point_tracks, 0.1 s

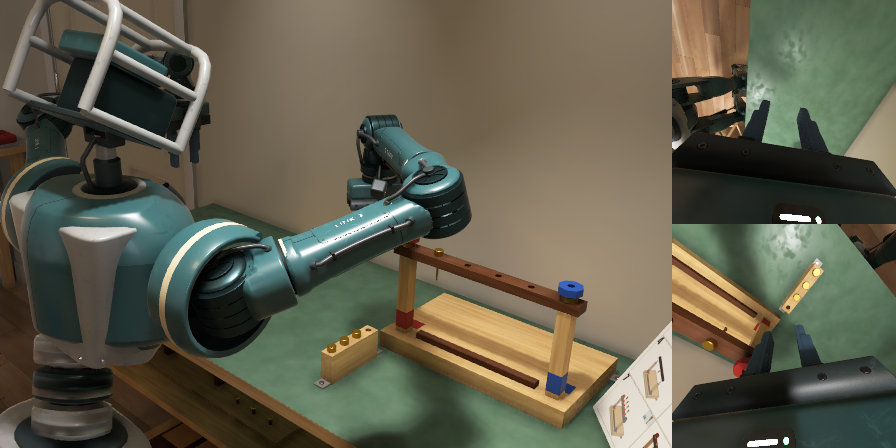R 77 35 1315, -1 93 36, -99 4 -14, 31. L -325 -139 1519, -3 93 37, 69 -25 68, 39. Base. Camera 764, 2 -93 -36
0: (378.6, 179.8, 1.273)
1: (389.9, 241.0, 1.319)
2: (362.8, 242.2, 1.312)
10: (180.8, 102.8, 1.475)
11: (195.1, 155.7, 1.540)
12: (172.0, 160.9, 1.499)
base: (0.000, 0.000, 0.000)

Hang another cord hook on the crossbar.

0: (364.3, 210.4, 1.291)
1: (375.9, 270.7, 1.333)
2: (348.6, 269.7, 1.335)
10: (181.1, 102.8, 1.476)
11: (195.3, 155.8, 1.540)
12: (172.3, 160.9, 1.499)
